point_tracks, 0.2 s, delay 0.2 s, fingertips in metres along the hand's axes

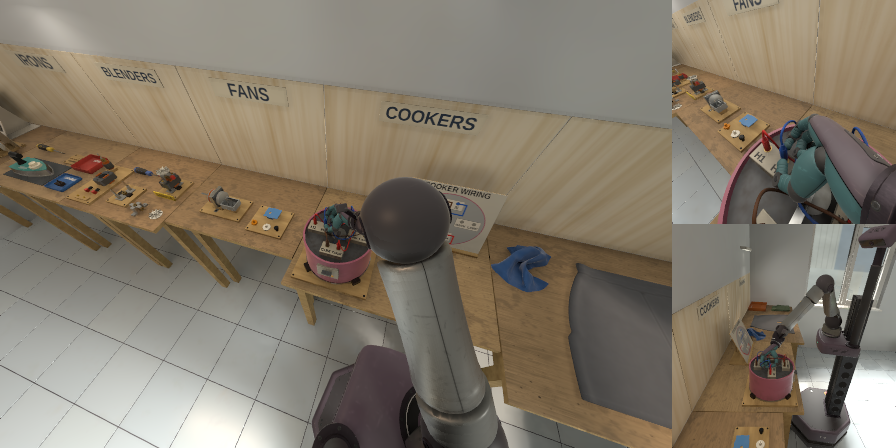R -41 2 787, -68 47 56, -4 -79 61, 6, tips 17 32 107, 18 62 108, 7 44 73, -10 40 66, -21 39 59. Base. Camera 794, 0 -62 -78
0: (347.6, 206.1, 0.720)
1: (323.4, 226.6, 0.779)
2: (323.3, 220.6, 0.795)
3 thumb: (0.017, 0.032, 0.107)
4 index: (0.018, 0.062, 0.108)
5 middle: (0.007, 0.044, 0.073)
6 ring: (-0.010, 0.040, 0.066)
7 little: (-0.021, 0.039, 0.059)
base: (0.000, 0.000, 0.000)

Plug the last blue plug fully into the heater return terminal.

0: (347.2, 203.2, 0.710)
1: (322.6, 224.0, 0.770)
2: (322.6, 218.3, 0.785)
3 thumb: (0.017, 0.033, 0.107)
4 index: (0.018, 0.063, 0.108)
5 middle: (0.006, 0.043, 0.074)
7 little: (-0.021, 0.039, 0.060)
